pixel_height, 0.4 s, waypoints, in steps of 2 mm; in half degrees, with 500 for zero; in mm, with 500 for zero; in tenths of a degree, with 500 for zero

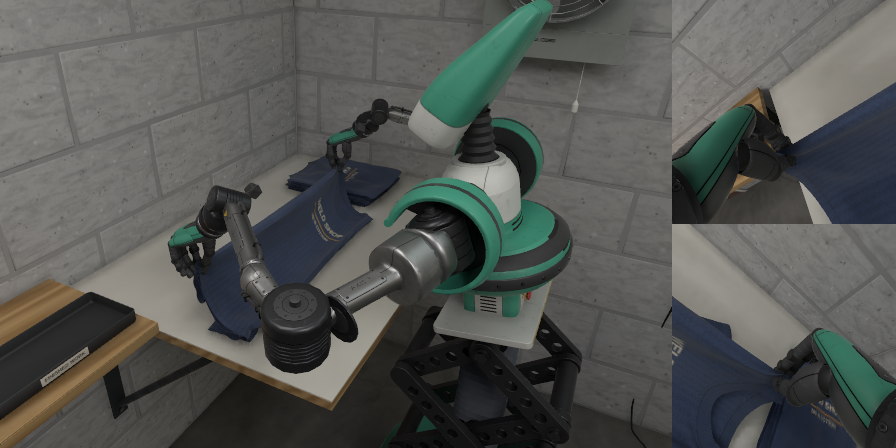R 9 606 1512, -9 99 4, -92 -10 38, 0, tips 15 38 124, 22 52 126, 5 51 125, -12 47 121, -28 85 110. L -282 607 945, -4 100 6, 88 6 -47, 0, tips 15 -36 125, 21 -51 126, 6 -51 125, -13 -47 122, -28 -48 109. Base. Camera 1563, 1 47 88, 100 -1 0

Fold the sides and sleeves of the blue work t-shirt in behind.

R326173465501500501500t505538478i497474486m500489494r500501500 L190273464501500503499t505457476i497525487m499511493r500500500l500500500 B500500500
